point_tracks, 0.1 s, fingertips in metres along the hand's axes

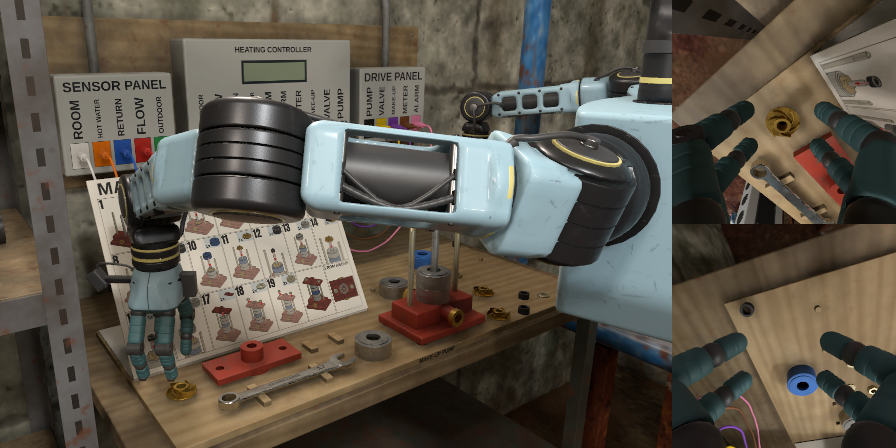R 300 -41 1341, -3 96 27, 34 26 -90, 53, tips 19 -35 117, 19 35 118, -19 35 118, -19 -35 118. L -230 180 801, 0 96 28, 4 -28 96, 49, tips 19 33 131, 19 -32 131, -19 -32 131, -19 32 131. Base. Camera 464, 0 -96 -28
0: (473.3, 151.7, 1.309)
1: (459.6, 200.9, 1.374)
2: (477.1, 208.6, 1.308)
3 thumb: (0.019, -0.035, 0.117)
4 index: (0.019, 0.035, 0.118)
5 middle: (-0.019, 0.035, 0.118)
6 ring: (-0.019, -0.035, 0.118)
10: (156.7, 273.1, 0.767)
11: (172.0, 344.3, 0.834)
12: (155.8, 369.6, 0.768)
13 thumb: (0.019, 0.033, 0.131)
14 index: (0.019, -0.032, 0.131)
15 middle: (-0.019, -0.032, 0.131)
16 ring: (-0.019, 0.032, 0.131)
base: (0.000, 0.000, 0.000)

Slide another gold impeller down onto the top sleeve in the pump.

0: (474.8, 150.7, 1.327)
1: (464.2, 198.9, 1.395)
2: (478.5, 206.9, 1.327)
3 thumb: (0.019, -0.035, 0.118)
5 middle: (-0.019, 0.036, 0.117)
6 ring: (-0.019, -0.035, 0.117)
10: (156.9, 273.0, 0.767)
11: (172.2, 344.3, 0.834)
12: (156.0, 369.6, 0.768)
